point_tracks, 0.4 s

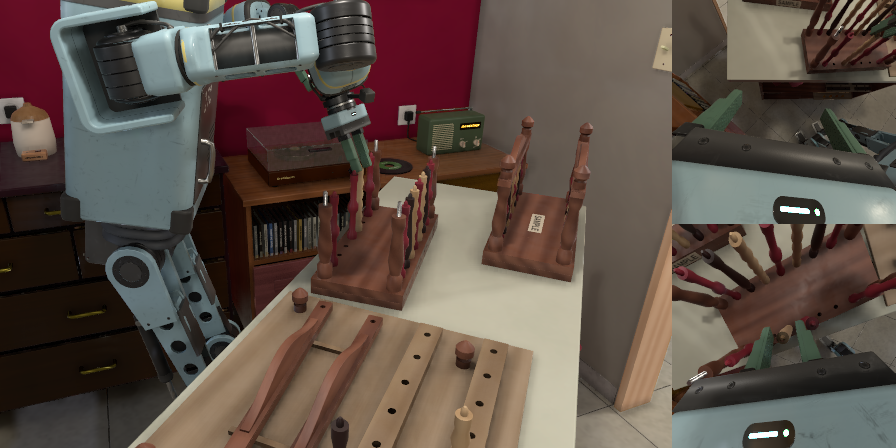R 55 -130 1212, 34 92 18, -54 35 -77, 32. L -35 -382 1510, 51 86 -2, -59 33 -74, 110. Base. Camera 585, 2 -91 -42
0: (341.7, 110.1, 1.191)
1: (366.1, 160.1, 1.232)
2: (354.0, 166.4, 1.192)
10: (299.7, 43.8, 1.512)
11: (307.1, 85.2, 1.462)
12: (336.3, 78.4, 1.558)
base: (0.000, 0.000, 0.000)

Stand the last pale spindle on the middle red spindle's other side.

0: (347.1, 99.9, 1.105)
1: (373.3, 154.2, 1.145)
2: (359.7, 160.7, 1.105)
10: (299.9, 43.8, 1.512)
11: (307.2, 85.2, 1.461)
12: (336.4, 78.4, 1.557)
